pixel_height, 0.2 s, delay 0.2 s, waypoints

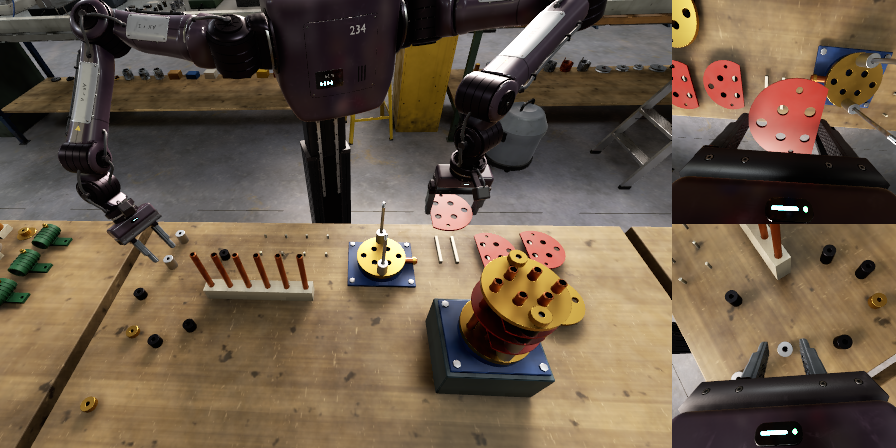R -490 666 516, 43 87 -26, -51 0 -86, 44. L 252 558 538, 0 100 7, -100 0 6, 97. Base. Camera 736, -3 75 67, 100 4 0

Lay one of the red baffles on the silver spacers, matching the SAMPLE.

R161250069 L426199228500499500490 B500500500
